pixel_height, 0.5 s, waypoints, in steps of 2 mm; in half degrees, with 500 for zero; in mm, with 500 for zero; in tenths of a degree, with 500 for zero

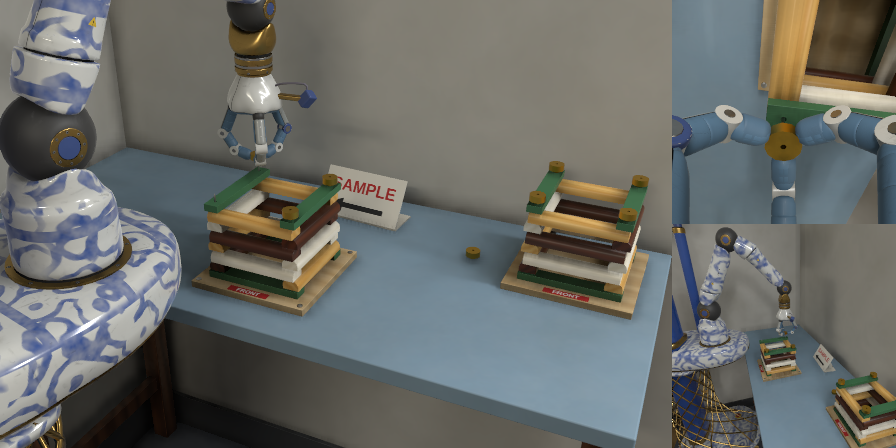R -131 501 1201, -1 100 -1, -74 -1 -67, 20, tips 0 -19 132, 16 8 132, -15 8 132. Base. Camera 1463, 0 46 89, 100 0 0

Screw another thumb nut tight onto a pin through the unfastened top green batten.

R258163477500500499485t500503498i496498498m505497497 B500500500
